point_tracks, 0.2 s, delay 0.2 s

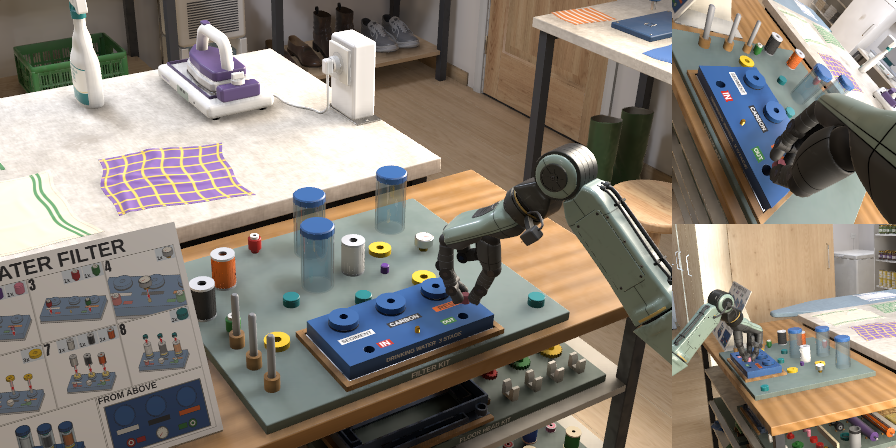R 203 105 1500, 0 87 50, -88 -24 41, 4, tips 20 43 149, 31 66 150, 8 67 150, -14 52 68. Base. Camera 927, 0 -87 -49
0: (471.4, 223.6, 1.440)
1: (473.0, 292.7, 1.495)
2: (458.3, 288.4, 1.505)
3: (0.020, 0.043, 0.149)
4: (0.031, 0.066, 0.150)
5: (0.008, 0.067, 0.150)
6: (-0.014, 0.052, 0.068)
base: (0.000, 0.000, 0.000)

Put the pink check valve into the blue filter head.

0: (471.3, 226.2, 1.441)
1: (471.8, 294.9, 1.497)
2: (459.7, 291.5, 1.505)
3: (0.021, 0.054, 0.146)
4: (0.030, 0.061, 0.148)
5: (0.008, 0.062, 0.148)
6: (-0.013, 0.052, 0.067)
